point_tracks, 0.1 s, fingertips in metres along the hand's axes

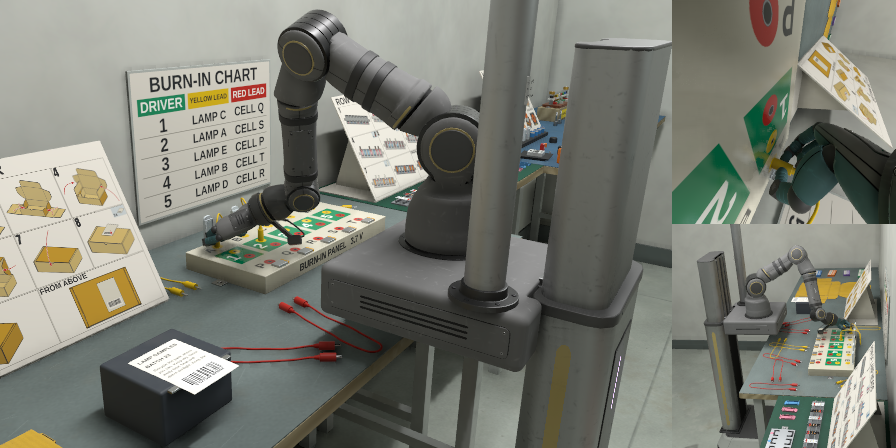R -243 35 1295, -56 35 75, -74 20 -64, 1, tips 13 29 89, 15 47 92, 5 37 53. Base. Camera 499, 2 -95 -32
0: (240.4, 219.7, 1.205)
1: (218.0, 239.7, 1.302)
2: (209.0, 241.9, 1.289)
3 thumb: (0.013, 0.029, 0.089)
4 index: (0.015, 0.047, 0.092)
5 middle: (0.005, 0.037, 0.053)
base: (0.000, 0.000, 0.000)

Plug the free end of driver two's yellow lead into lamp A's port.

0: (241.3, 222.8, 1.207)
1: (219.2, 242.9, 1.304)
2: (210.6, 245.2, 1.292)
3 thumb: (0.018, 0.046, 0.079)
4 index: (0.019, 0.029, 0.078)
5 middle: (0.005, 0.037, 0.052)
